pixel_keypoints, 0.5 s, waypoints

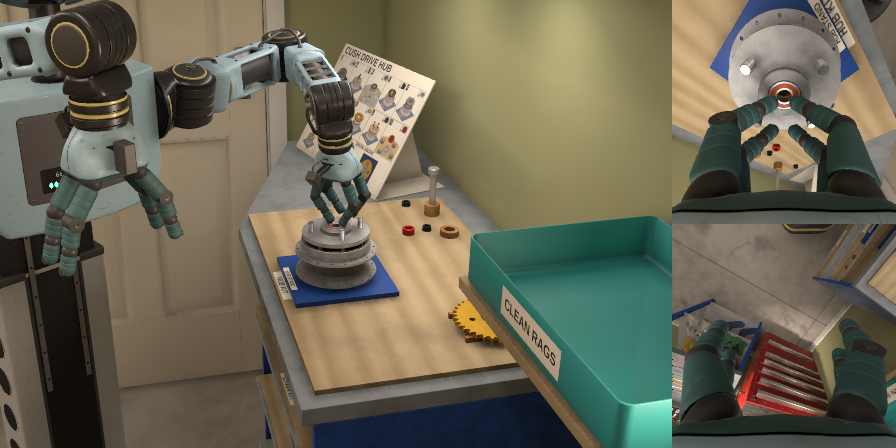R -242 17 965, 0 91 41, 73 -28 62, 112, tips 19 -66 131, 19 66 131, -19 66 131, -19 -66 131. L 10 -20 1614, 8 85 52, -85 -21 48, 10, tips 19 13 131, 19 -14 131, -19 -14 131, -19 13 131. Base. Camera 785, 0 -91 -41

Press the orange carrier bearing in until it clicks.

R268367500224550500330498500 L499406504496489505513495503t500500501i500500501m500500500r500500500 B500500500
